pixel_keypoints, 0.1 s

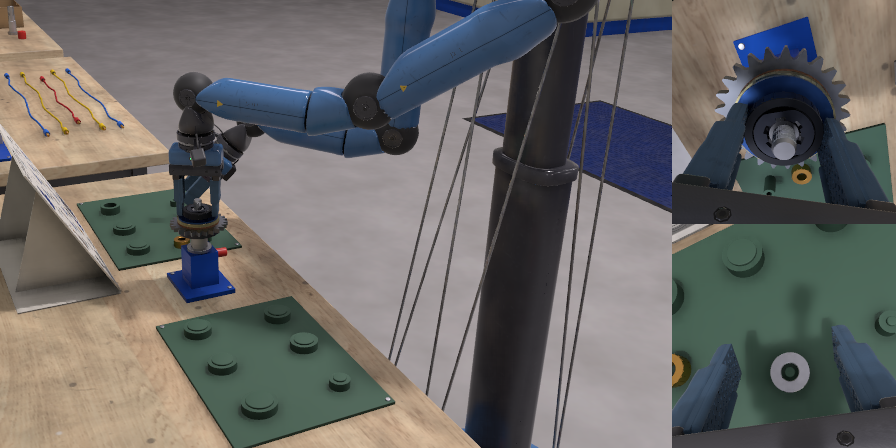R -335 -72 1900, -68 71 18, -18 -41 90, 71. L -263 -31 1596, -4 92 40, -100 -3 -3, 55. Base. Camera 782, 3 -92 -40

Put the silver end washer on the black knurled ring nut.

R387394500 L360384499346470504379476495 B500500500
